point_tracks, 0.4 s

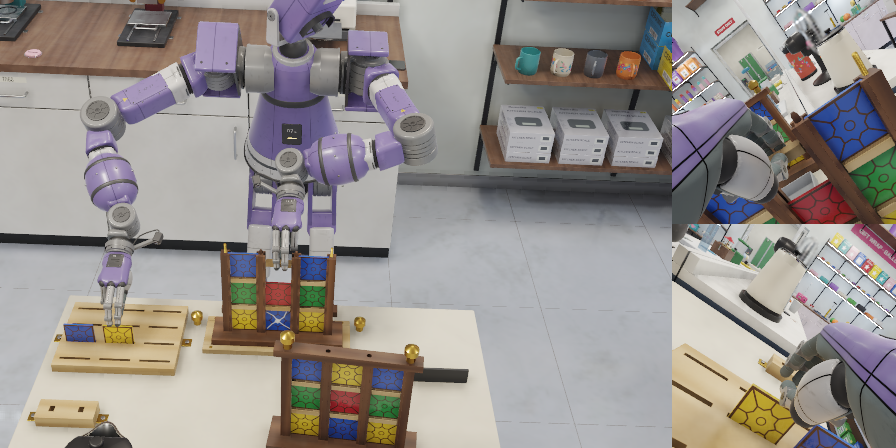R -487 204 1887, -4 98 17, 1 17 -98, 13, tips 18 63 113, 21 91 126, 4 91 126, -10 38 59. L -123 80 1862, -4 98 19, -2 -20 98, 7, tips 19 -65 111, 21 -86 126, 4 -87 126, -10 -38 59. Base. Camera 1367, 5 -81 -58
0: (118.6, 261.5, 1.866)
1: (120.5, 311.5, 1.903)
2: (116.9, 315.6, 1.871)
3: (0.018, 0.063, 0.113)
4: (0.021, 0.091, 0.126)
5: (0.004, 0.091, 0.126)
6: (-0.010, 0.038, 0.059)
10: (281.4, 205.6, 1.838)
11: (279.9, 257.4, 1.875)
12: (279.4, 260.2, 1.849)
13: (0.019, -0.065, 0.111)
14: (0.021, -0.086, 0.126)
15: (0.004, -0.087, 0.126)
16: (-0.010, -0.038, 0.059)
base: (0.000, 0.000, 0.000)

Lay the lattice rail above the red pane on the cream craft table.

0: (141.2, 239.6, 1.873)
1: (142.4, 290.3, 1.908)
2: (139.2, 293.6, 1.876)
3: (0.018, 0.062, 0.113)
6: (-0.010, 0.037, 0.059)
10: (286.4, 183.9, 1.808)
11: (284.8, 237.1, 1.841)
12: (284.4, 239.1, 1.822)
13: (0.019, -0.071, 0.106)
14: (0.021, -0.079, 0.126)
15: (0.004, -0.083, 0.125)
